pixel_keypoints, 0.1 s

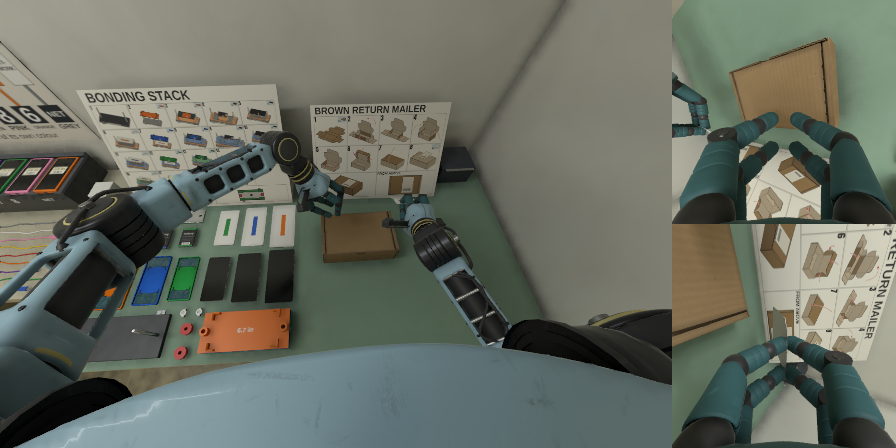R 202 -53 658, 3 -47 88, 2 -88 -47, 0, tips 18 -3 130, 19 8 131, -19 6 130, -19 -5 130. L -7 -45 650, 49 51 70, -86 14 49, 11, tips 19 14 131, 19 -13 131, -19 -14 131, -19 14 131. Base. Head -7 59. Camera 1537, 0 -51 -86

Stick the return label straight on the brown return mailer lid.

R563515462553487470554476470t500513493i500476486m500479488r500519489 L471432499491476503502473496t500500500i500500500m500500500r500500500 B500500500
